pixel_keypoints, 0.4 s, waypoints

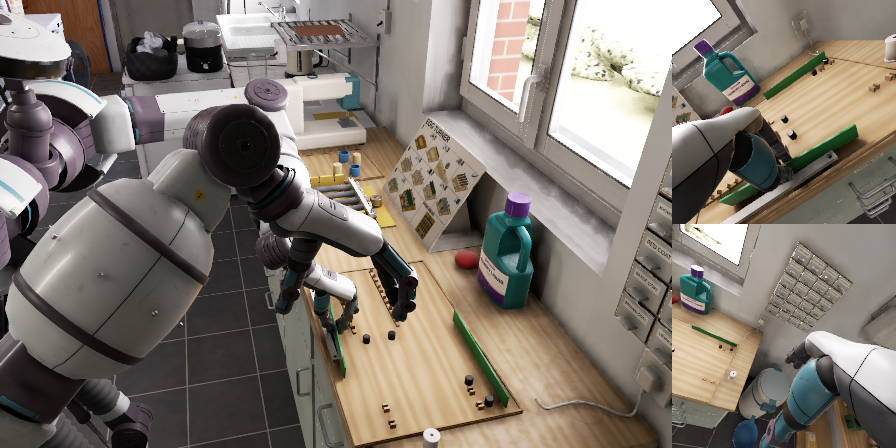R 7 97 692, -1 85 52, 100 -1 4, 119, tips 21 -14 152, 30 130 154, 6 130 155. L -1 239 1300, 0 86 52, -98 9 -16, 0, tips 22 -47 153, 30 -66 155, 6 -68 154. Base. Camera 922, 1 -85 -52

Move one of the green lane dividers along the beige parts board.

R506492500t500500500i500500500m500500500 L499581493t502481494i499514495m500505498 B500500500
